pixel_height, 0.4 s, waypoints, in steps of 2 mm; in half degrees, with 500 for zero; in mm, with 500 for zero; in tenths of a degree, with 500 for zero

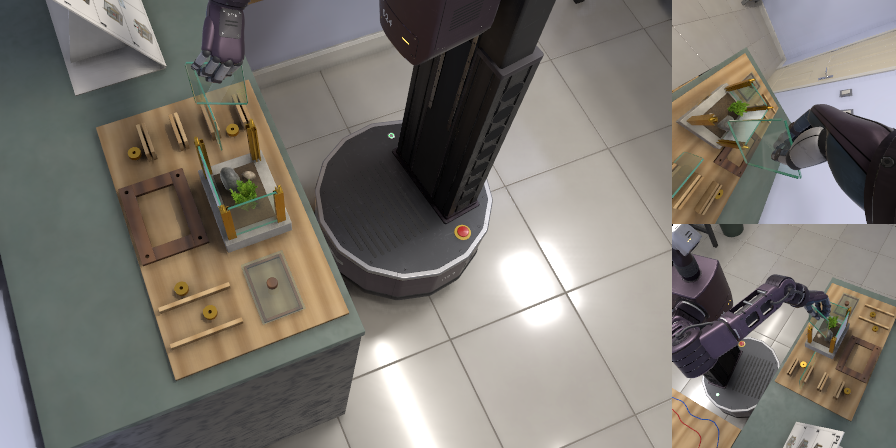R -168 903 674, -47 88 -3, 24 9 -97, 0, tips 13 33 105, 17 46 106, 3 43 104, -10 40 103, -23 40 91. Base. Camera 2066, 2 91 42, 100 -2 0

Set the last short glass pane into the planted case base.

R213092568499468500500t500510497i500492497m500499499r499499499
